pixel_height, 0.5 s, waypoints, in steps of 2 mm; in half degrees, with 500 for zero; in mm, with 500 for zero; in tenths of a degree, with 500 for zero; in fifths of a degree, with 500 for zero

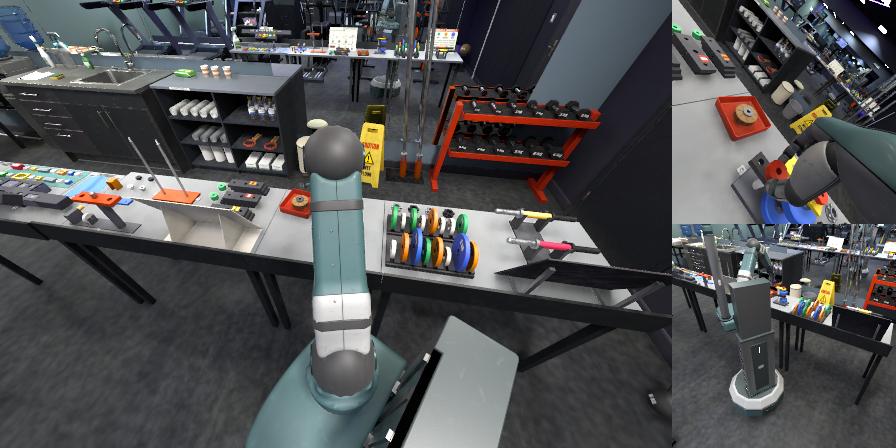R -47 629 745, 0 100 -1, -7 1 100, 13, tips 15 28 124, 16 66 125, 7 45 63. Base. Head -52 46. Camera 1641, 0 72 69, 100 0 0

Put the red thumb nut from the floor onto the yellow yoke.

R334189504501507500487t501514496i502486496m500500500 B500500500
